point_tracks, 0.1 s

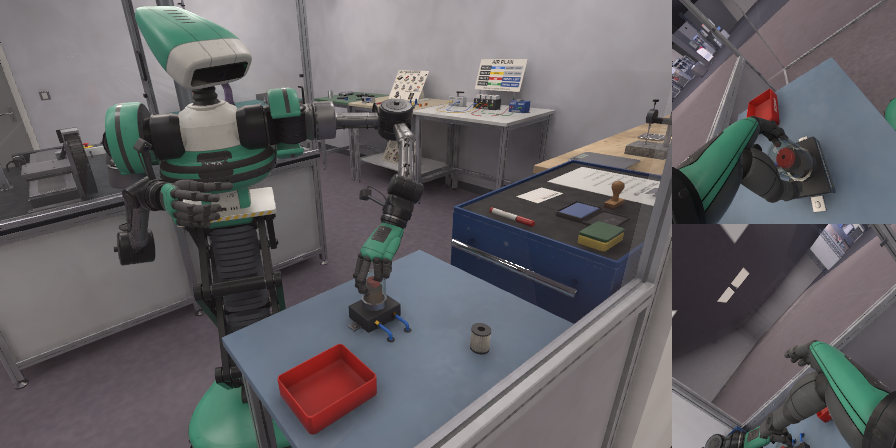R -224 -59 798, 100 -5 2, 4 33 -94, 96, tips 15 -12 123, 21 106 124, 4 106 125, -13 107 122, -28 104 102. L 88 132 941, 7 91 41, 66 -35 66, 62, tips 15 -8 125, 23 -85 125, 6 -85 125, -10 -40 66, -22 -39 60. Base. Camera 611, -7 -91 -41
0: (157.3, 195.4, 0.795)
1: (225.9, 185.3, 0.853)
2: (212.3, 200.9, 0.744)
3: (0.015, -0.012, 0.123)
4: (0.021, 0.106, 0.124)
5: (0.004, 0.106, 0.125)
6: (-0.013, 0.107, 0.122)
7: (-0.028, 0.104, 0.102)
10: (371.8, 233.3, 0.892)
11: (383.9, 272.8, 0.968)
12: (362.3, 288.6, 0.913)
13: (0.015, -0.008, 0.125)
14: (0.023, -0.085, 0.125)
15: (0.006, -0.085, 0.125)
16: (-0.010, -0.040, 0.066)
17: (-0.022, -0.039, 0.060)
base: (0.000, 0.000, 0.000)

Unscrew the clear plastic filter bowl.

0: (157.1, 195.4, 0.795)
1: (225.8, 185.3, 0.853)
2: (212.2, 201.0, 0.743)
10: (371.4, 233.9, 0.890)
11: (388.9, 276.6, 0.952)
12: (356.7, 285.6, 0.926)
17: (-0.021, -0.039, 0.060)
